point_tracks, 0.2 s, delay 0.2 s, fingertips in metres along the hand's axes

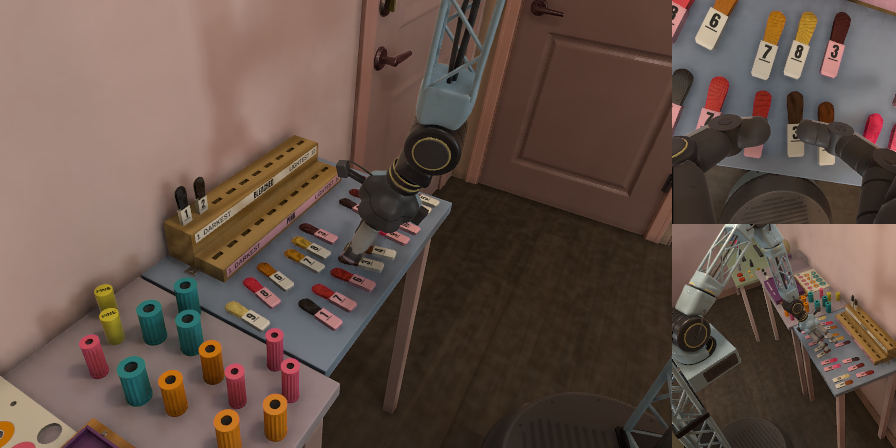R 36 33 947, -39 56 73, 37 -63 69, 22, tips 0 -24 158, 30 125 157, 0 21 161, -30 124 157. Camera 1464, 5 -80 -60
0: (384.9, 201.9, 0.860)
1: (350.5, 248.6, 0.932)
2: (358.4, 233.5, 0.961)
3 thumb: (0.000, -0.024, 0.158)
4 index: (0.030, 0.125, 0.157)
5 middle: (0.000, 0.021, 0.161)
6 ring: (-0.030, 0.124, 0.157)

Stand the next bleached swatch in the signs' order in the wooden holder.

0: (373.9, 200.0, 0.898)
1: (357.9, 255.4, 0.963)
2: (364.3, 241.1, 0.994)
4 index: (0.030, 0.124, 0.157)
5 middle: (0.000, 0.021, 0.160)
